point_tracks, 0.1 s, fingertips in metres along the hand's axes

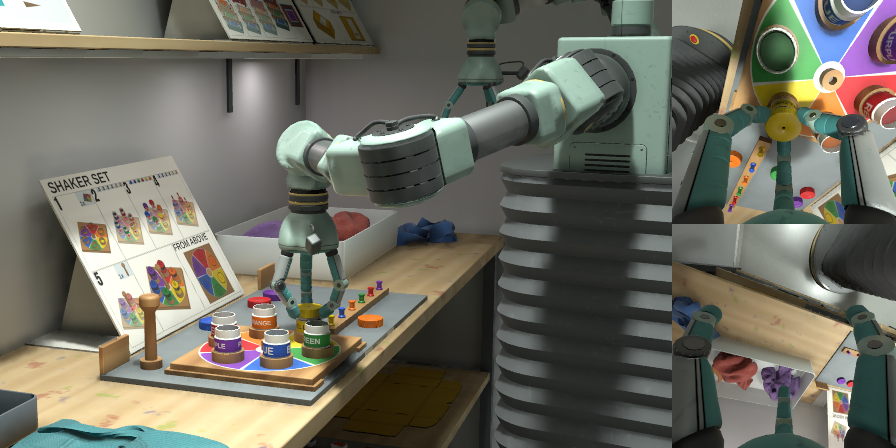R 303 -203 2088, 0 99 16, -50 14 -86, 142, tips 0 -82 147, 71 41 147, -71 41 147. L -42 127 1502, 0 99 16, -81 9 -58, 34, tips 0 24 145, 22 -12 145, -23 -13 145. Base. Camera 447, 0 -99 -16
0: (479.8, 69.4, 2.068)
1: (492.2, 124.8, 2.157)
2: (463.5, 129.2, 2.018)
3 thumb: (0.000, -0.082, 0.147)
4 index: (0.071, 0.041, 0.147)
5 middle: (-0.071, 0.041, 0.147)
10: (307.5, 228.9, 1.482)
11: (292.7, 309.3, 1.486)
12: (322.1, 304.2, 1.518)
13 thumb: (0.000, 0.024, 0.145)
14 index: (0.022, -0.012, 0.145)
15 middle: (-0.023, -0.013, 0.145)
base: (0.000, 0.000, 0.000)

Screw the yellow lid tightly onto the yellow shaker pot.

0: (479.4, 69.4, 2.068)
1: (492.0, 124.8, 2.157)
2: (463.3, 129.2, 2.018)
10: (307.0, 232.2, 1.484)
11: (294.2, 309.8, 1.504)
12: (320.0, 310.0, 1.503)
13 thumb: (0.000, 0.001, 0.134)
14 index: (-0.007, 0.004, 0.127)
15 middle: (0.007, 0.005, 0.126)
